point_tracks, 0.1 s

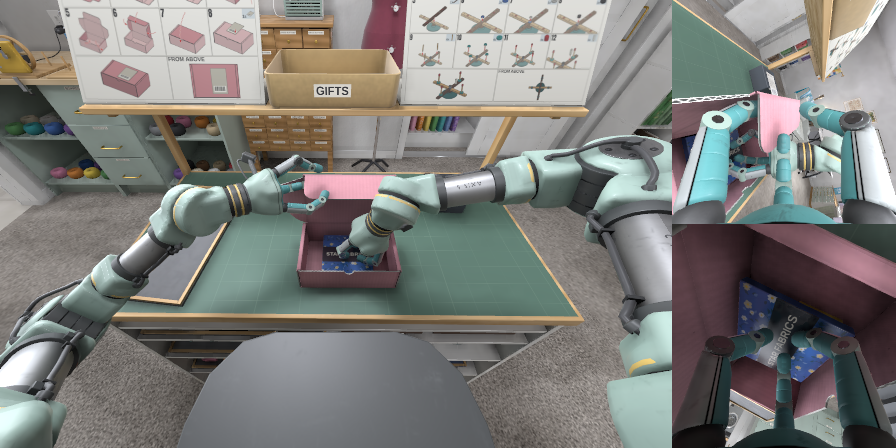R 48 71 626, -25 47 85, -19 83 -52, 26, tips 0 -23 146, 16 10 143, -20 11 146. L -42 -89 535, 84 -28 47, 6 -81 -59, 44, tips 0 29 146, 26 -15 148, -27 -16 147. Base. Head 0 46. Camera 546, 0 -69 -72
0: (372.1, 230.3, 0.524)
1: (355.6, 243.3, 0.638)
2: (352.7, 259.8, 0.614)
3: (0.000, -0.023, 0.146)
4: (0.016, 0.010, 0.143)
5: (-0.020, 0.011, 0.146)
10: (260.6, 193.9, 0.479)
11: (315.5, 167.3, 0.516)
12: (315.1, 194.4, 0.554)
13: (0.000, 0.029, 0.146)
14: (0.026, -0.015, 0.148)
15: (-0.027, -0.016, 0.147)
base: (0.000, 0.000, 0.000)
head: (0.001, 0.803)

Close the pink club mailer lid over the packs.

0: (373.1, 235.2, 0.533)
1: (357.9, 242.5, 0.655)
2: (353.1, 270.0, 0.614)
4: (0.058, 0.032, 0.149)
5: (-0.019, 0.011, 0.146)
10: (264.5, 198.9, 0.491)
11: (317.4, 169.9, 0.524)
12: (315.3, 195.6, 0.572)
14: (0.031, -0.014, 0.147)
15: (-0.027, -0.024, 0.147)
head: (0.002, 0.803)
